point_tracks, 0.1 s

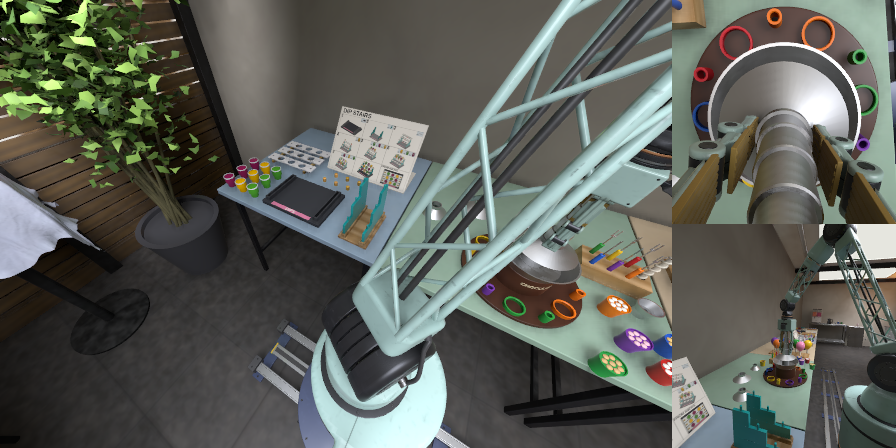R 608 33 626, 0 69 73, -74 49 -46, 57. Base. Camera 1443, 0 -68 -73
0: (593.2, 201.9, 0.538)
1: (561.3, 228.0, 0.643)
2: (552.9, 242.4, 0.608)
base: (0.000, 0.000, 0.000)

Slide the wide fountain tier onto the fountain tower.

0: (593.3, 201.9, 0.538)
1: (562.3, 226.4, 0.647)
2: (551.9, 244.2, 0.604)
